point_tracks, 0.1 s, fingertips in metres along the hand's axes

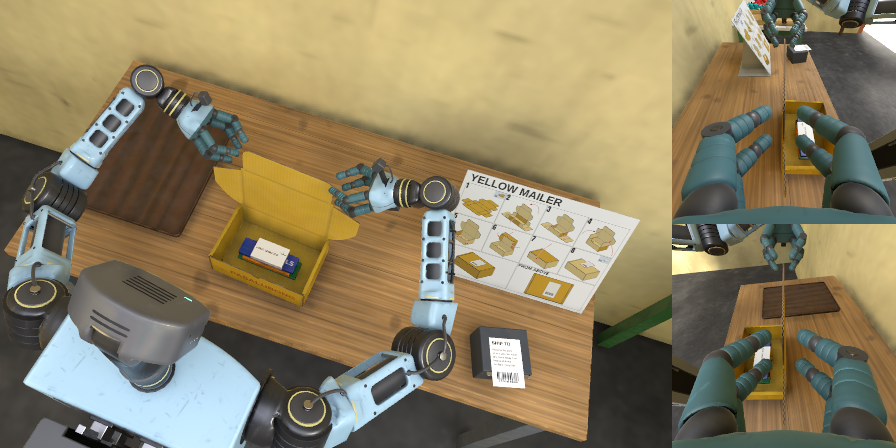R 12 -75 1155, -87 -8 48, 36 -78 52, 25, tips 19 -20 131, 19 21 131, -19 21 131, -19 -21 131. L -224 -169 1178, 76 57 32, -36 77 -52, 25, tips 19 21 131, 19 -20 131, -19 -21 131, -19 21 131. Base. Camera 2085, 10 -47 -88
0: (391.5, 191.4, 1.098)
1: (336.7, 196.1, 1.143)
2: (344.0, 180.7, 1.167)
3 thumb: (0.019, -0.020, 0.131)
4 index: (0.019, 0.021, 0.131)
5 middle: (-0.019, 0.021, 0.131)
6 ring: (-0.019, -0.021, 0.131)
10: (187.7, 112.1, 1.139)
11: (228.9, 153.7, 1.166)
12: (238.2, 139.6, 1.190)
13 thumb: (0.019, 0.021, 0.131)
14 index: (0.019, -0.020, 0.131)
15 middle: (-0.019, -0.021, 0.131)
16 ring: (-0.019, 0.021, 0.131)
base: (0.000, 0.000, 0.000)

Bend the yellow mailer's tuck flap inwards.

0: (379.7, 190.5, 1.112)
1: (326.8, 193.5, 1.160)
2: (332.8, 181.4, 1.179)
3 thumb: (0.019, -0.014, 0.131)
4 index: (0.019, 0.016, 0.131)
5 middle: (-0.019, 0.016, 0.131)
6 ring: (-0.019, -0.017, 0.131)
10: (198.3, 120.3, 1.148)
11: (240.1, 159.6, 1.178)
12: (247.0, 148.6, 1.196)
13 thumb: (0.019, 0.015, 0.131)
14 index: (0.019, -0.014, 0.131)
15 middle: (-0.019, -0.017, 0.131)
16 ring: (-0.019, 0.016, 0.131)
